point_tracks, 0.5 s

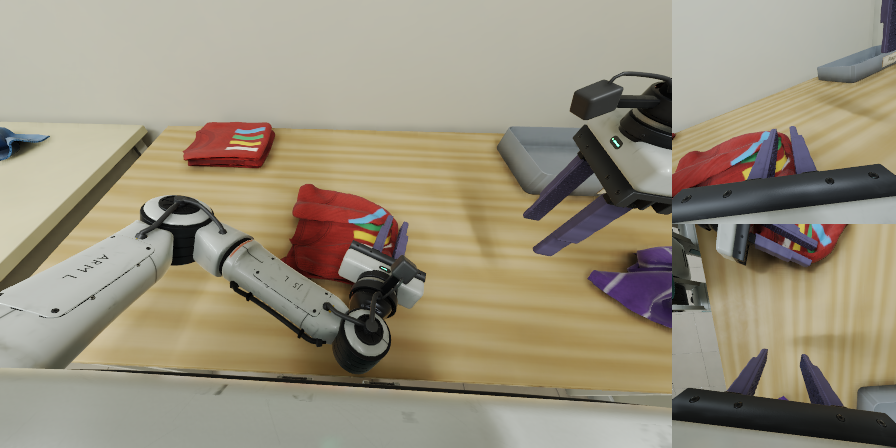R 326 9 363, 0 61 80, 26 -77 58, 60. L 126 4 480, 37 -55 75, 90 41 -15, 22. Base. Head 3 53. Camera 436, 0 -61 -80
0: (612.9, 168.5, 0.267)
1: (546.9, 249.6, 0.340)
2: (533.7, 210.1, 0.386)
10: (382.7, 264.0, 0.390)
11: (404.3, 229.0, 0.477)
12: (385.5, 220.8, 0.483)
base: (0.000, 0.000, 0.000)
head: (0.052, 0.921)

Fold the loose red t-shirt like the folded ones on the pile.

0: (592.5, 170.4, 0.266)
1: (524.9, 247.7, 0.342)
2: (523.8, 214.7, 0.380)
10: (388.5, 243.7, 0.353)
11: (409.1, 214.6, 0.446)
12: (385.4, 206.0, 0.454)
head: (0.053, 0.919)
